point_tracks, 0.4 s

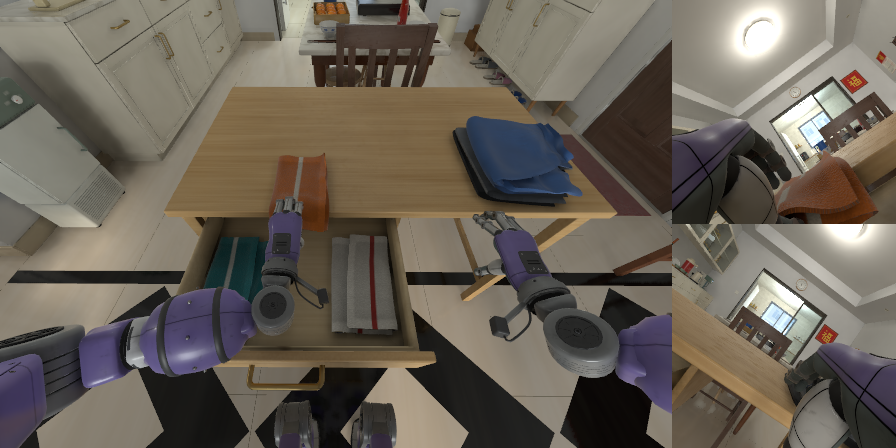R 309 45 500, 1 -4 100, 0 -100 -4, 96, tips 15 -12 123, 21 105 124, 4 106 125, -12 107 122. L -88 -12 546, 0 -30 95, 0 95 30, 39, tips 15 -20 124, 21 -74 125, 4 -74 125, -13 -74 122. Base. Head 0 54. Camera 1213, 0 -58 -81
0: (523.9, 253.5, 0.380)
1: (478.2, 270.6, 0.503)
2: (479.7, 216.8, 0.498)
3: (0.015, -0.012, 0.123)
4: (0.021, 0.105, 0.124)
5: (0.004, 0.106, 0.125)
6: (-0.012, 0.107, 0.122)
10: (287.2, 236.1, 0.432)
11: (297.8, 229.8, 0.555)
12: (296.6, 205.4, 0.537)
13: (0.015, -0.020, 0.124)
14: (0.021, -0.074, 0.125)
15: (0.004, -0.074, 0.125)
16: (-0.013, -0.074, 0.122)
base: (0.000, 0.000, 0.000)
head: (0.000, 0.951)

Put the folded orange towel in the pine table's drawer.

3: (0.015, -0.011, 0.123)
5: (0.004, 0.105, 0.125)
10: (286.1, 240.9, 0.426)
11: (297.5, 235.7, 0.551)
12: (296.1, 206.4, 0.529)
13: (0.015, -0.012, 0.124)
14: (0.021, -0.081, 0.125)
15: (0.004, -0.081, 0.125)
16: (-0.013, -0.082, 0.122)
